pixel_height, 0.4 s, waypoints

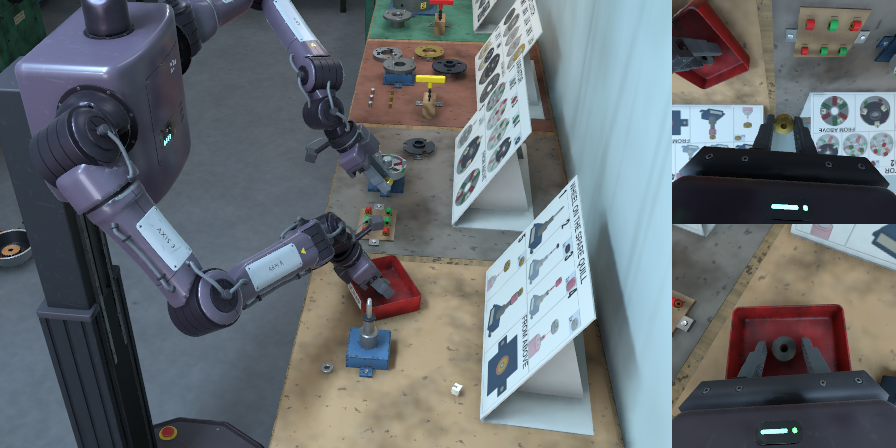R 80 1056 1283, 55 80 23, 38 0 -92, 50. L 91 898 1435, 61 79 -1, 15 -11 98, 27. Base. Camera 1082, -1 57 82, 100 1 0

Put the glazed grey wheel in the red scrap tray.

R381276046501500500505 L384180184500500500473 B500500500
